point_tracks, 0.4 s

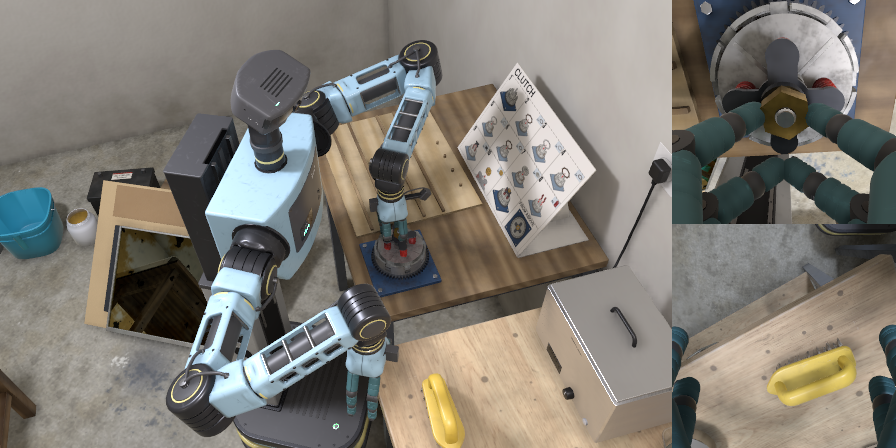R 62 279 1183, 8 64 76, 26 -75 61, 112, tips 19 -66 131, 19 66 131, -19 66 131, -19 -66 131. L 133 20 1555, 8 65 76, 16 74 -65, 21, tips 19 19 130, 19 -18 131, -19 -5 125, -19 6 125. Base. Camera 1335, -8 -65 -76
0: (366.1, 343.7, 1.092)
1: (360.8, 410.6, 1.143)
2: (377.3, 345.5, 1.223)
3: (0.019, -0.066, 0.131)
4: (0.019, 0.066, 0.131)
5: (-0.019, 0.066, 0.131)
6: (-0.019, -0.066, 0.131)
10: (389.9, 197.0, 1.465)
11: (392.8, 237.7, 1.542)
12: (389.0, 224.8, 1.569)
13: (0.019, 0.019, 0.130)
14: (0.019, -0.018, 0.131)
15: (-0.019, -0.005, 0.125)
16: (-0.019, 0.006, 0.125)
base: (0.000, 0.000, 0.000)

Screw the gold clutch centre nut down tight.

0: (366.0, 343.7, 1.092)
1: (360.7, 410.7, 1.143)
2: (377.2, 345.6, 1.223)
10: (389.9, 194.3, 1.469)
11: (389.9, 232.8, 1.552)
12: (392.1, 224.5, 1.568)
13: (0.019, -0.004, 0.120)
14: (0.019, 0.014, 0.113)
15: (-0.019, 0.012, 0.116)
16: (-0.019, -0.011, 0.116)
